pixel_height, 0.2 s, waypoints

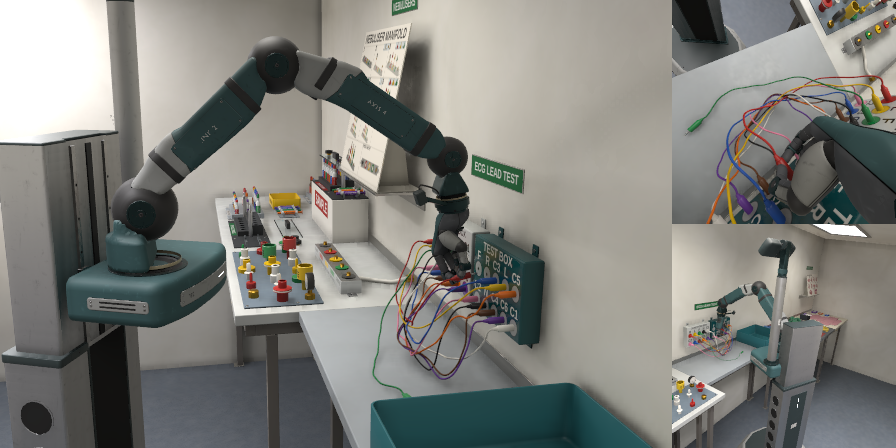R 240 390 1242, 35 77 -54, -23 63 75, 0, tips 19 36 106, 19 56 107, 6 46 62. Base. Camera 575, 0 22 98, 100 0 0

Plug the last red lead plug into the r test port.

R461280187500500500499t502508497i502492495m500499501 B500500500
